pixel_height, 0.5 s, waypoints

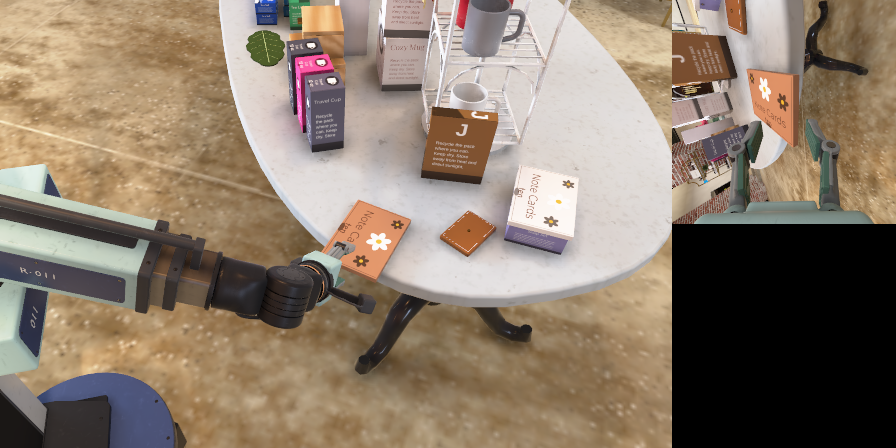R 20 790 610, 37 59 72, -27 81 -52, 55. Base. Camera 834, 1 74 67, 100 -1 0

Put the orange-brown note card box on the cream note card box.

R338279006564500467500 B500500500
